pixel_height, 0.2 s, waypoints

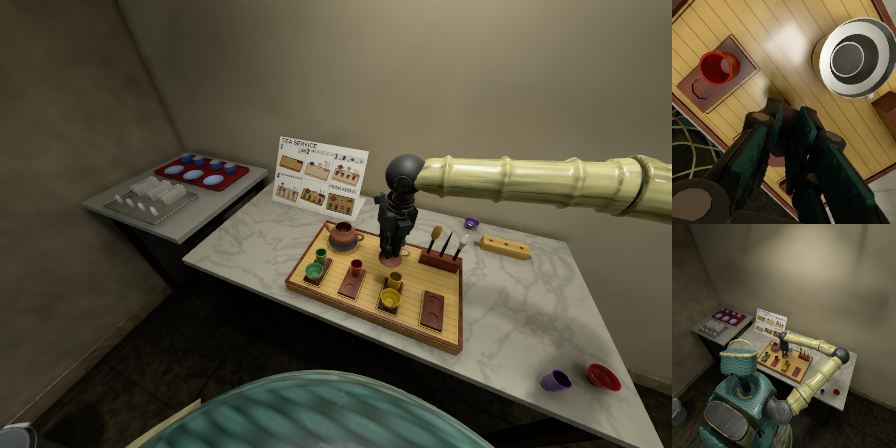R 152 474 425, 1 100 0, 98 -1 21, 14. Base. Camera 654, 0 67 74, 100 0 0

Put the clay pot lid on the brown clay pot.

R370236188501500501494 B500500500
